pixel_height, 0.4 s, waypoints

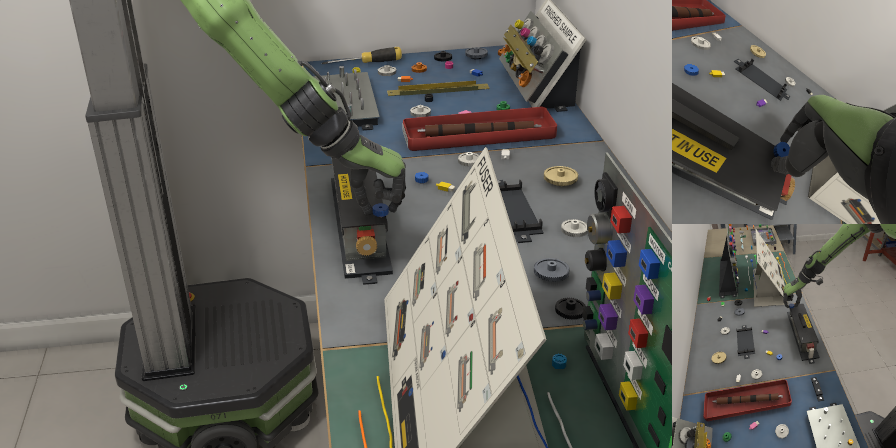R 30 745 1234, 0 100 1, 100 0 8, 15, tips 15 25 124, 15 66 125, 7 45 70, -10 41 62. Base. Camera 843, -3 53 85, 100 6 0

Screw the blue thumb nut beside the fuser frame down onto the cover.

R380205098500500500491t484507499i515493500m500500500r500500500 B500500500
